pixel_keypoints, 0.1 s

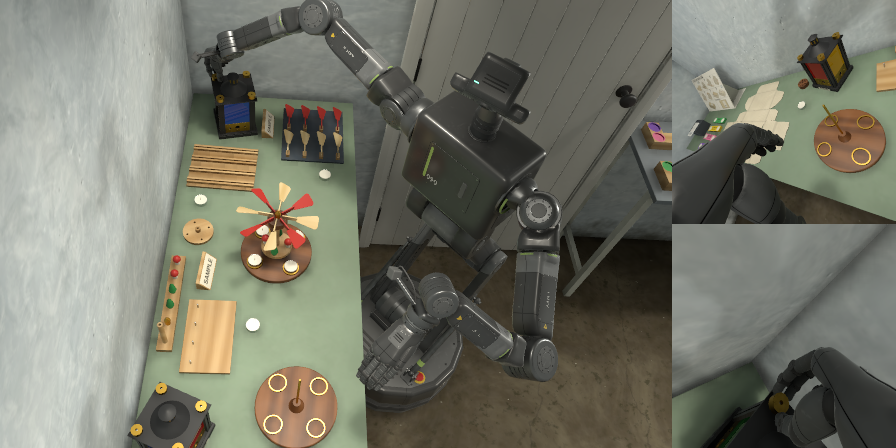R -390 -480 1940, -10 57 81, -50 -74 46, 16, tips 7 32 123, 24 62 125, 6 63 125, -10 40 60, -22 40 55. L 99 298 1319, -10 57 81, 74 -51 45, 96, tips 15 12 123, 21 -106 124, 4 -106 125, -13 -107 122, -28 -104 102. Base. Camera 1521, 10 -57 -81

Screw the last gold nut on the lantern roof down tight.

R377233500381285498377271501t504498500i500503500m500502500r500500501l500500501 L553666500 B500500500
